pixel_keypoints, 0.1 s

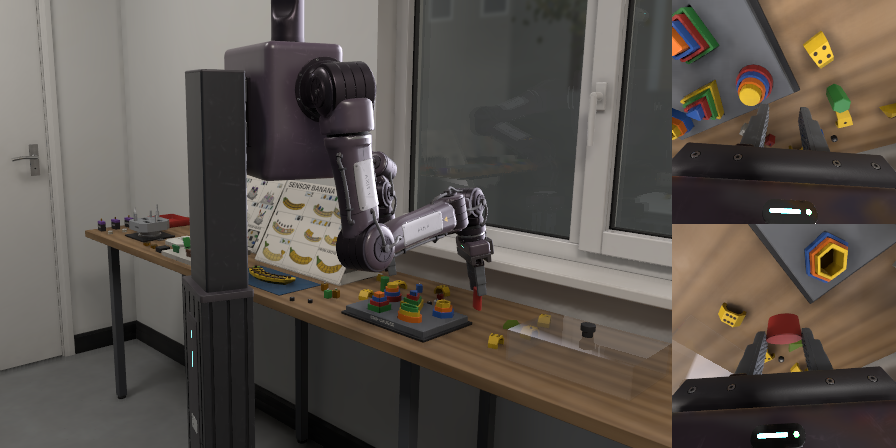R 337 150 1576, 17 96 21, -13 -19 97, 41. L 146 122 1798, 17 96 23, -19 -20 96, 35. Base. Camera 556, 1 -98 -19

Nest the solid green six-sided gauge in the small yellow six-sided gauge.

R617514501628589506619581499 L544499525547556526554564524 B500500500
